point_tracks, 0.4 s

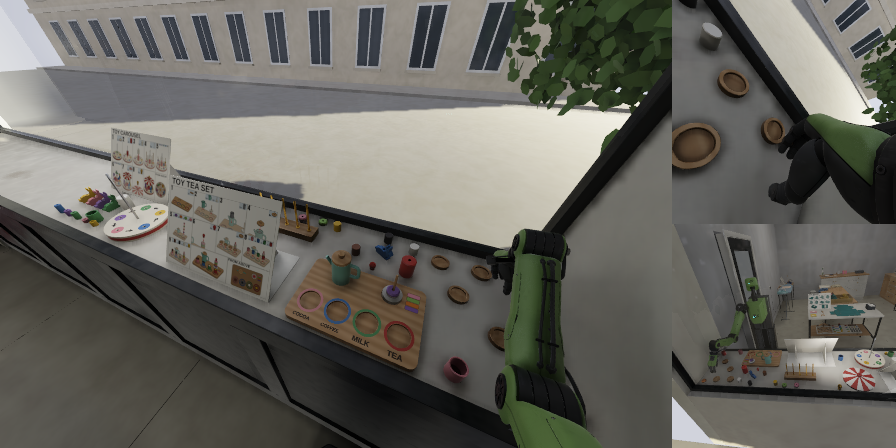R 478 168 642, 22 87 43, 27 -48 83, 45, tips 15 17 124, 24 77 125, 6 77 125, -10 40 66. Base. Camera 599, 0 -77 -63
0: (506.2, 247.0, 0.591)
1: (505.8, 289.9, 0.615)
2: (497.8, 274.0, 0.670)
3: (0.015, 0.017, 0.124)
4: (0.024, 0.077, 0.125)
5: (0.006, 0.077, 0.125)
6: (-0.010, 0.040, 0.066)
base: (0.000, 0.000, 0.000)

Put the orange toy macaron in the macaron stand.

0: (520.4, 239.4, 0.621)
1: (519.3, 278.7, 0.654)
2: (512.3, 263.0, 0.705)
4: (0.024, 0.078, 0.125)
